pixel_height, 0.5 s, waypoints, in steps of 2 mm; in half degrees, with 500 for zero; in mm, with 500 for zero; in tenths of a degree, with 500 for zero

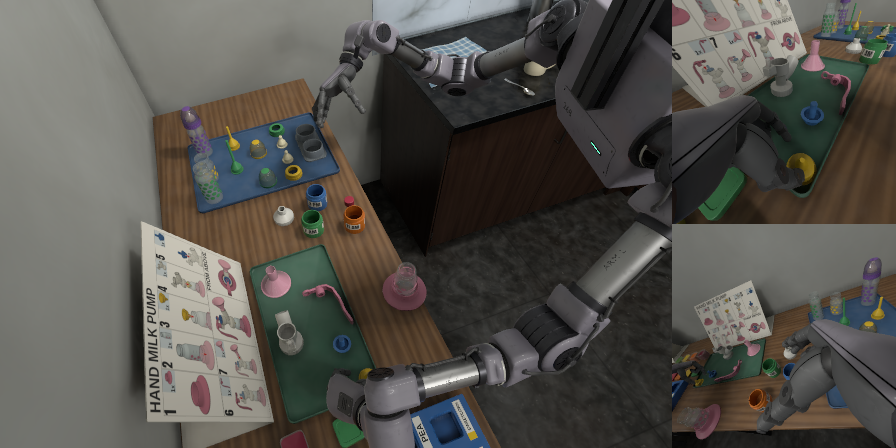R -34 660 867, 20 57 -80, -98 19 -10, 96, tips 15 -12 123, 26 105 124, 5 106 125, -16 106 122, -40 102 103. L -19 890 254, 21 87 45, 95 -8 -29, 29, tips 18 -11 124, 22 -67 125, 5 -44 73, -11 -40 66, -27 -38 59. Base. Camera 1733, -6 79 61, 100 7 0

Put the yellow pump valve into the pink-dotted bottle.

R340114537499500501500t500500500i500500500r500500500 L356377417501500501492t498492500i500501499m500500494r500499495l500499495 B500500500
